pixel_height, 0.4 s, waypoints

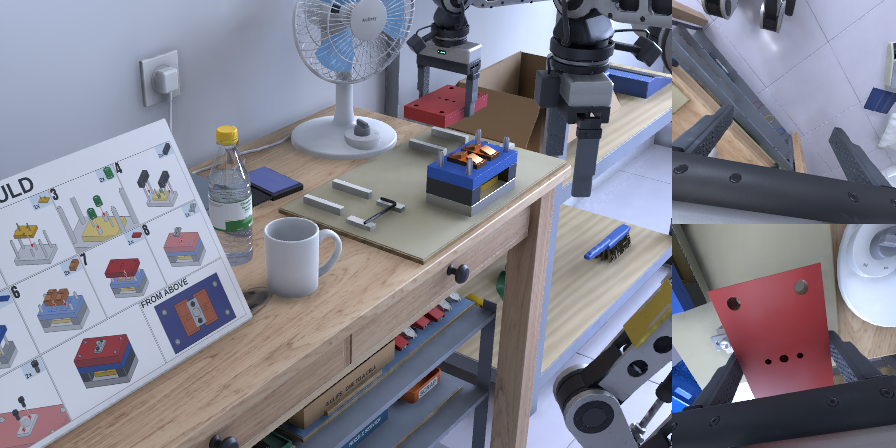R 207 647 1760, 0 100 0, -79 0 62, 90. L 274 471 1075, 0 100 0, 5 0 -100, 110. Base. Camera 754, 0 46 89, 100 0 0

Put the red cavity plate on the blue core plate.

R466103158500500500490 L567164282 B500500500
